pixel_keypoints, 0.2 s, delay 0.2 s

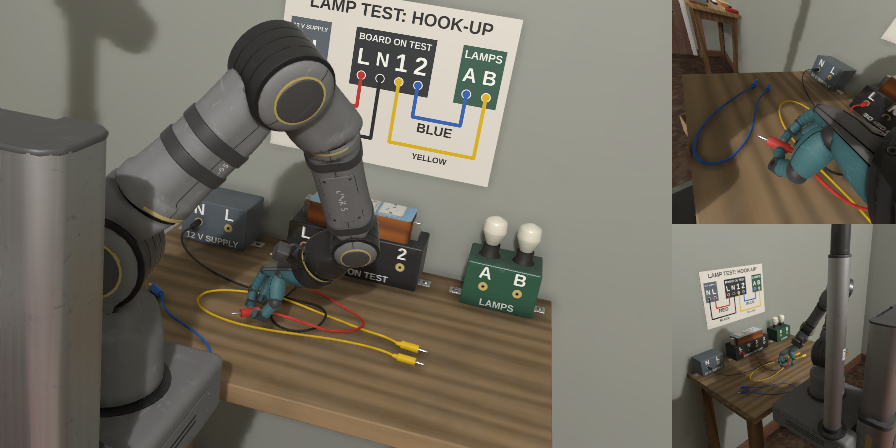R -124 134 1142, -54 84 11, -36 -34 87, 3, tips 15 27 90, 15 47 92, 6 38 53. Base. Camera 596, 13 -93 -35

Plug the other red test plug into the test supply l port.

R465492544421581568424574565t501510495i502491494m500500500 B500500500
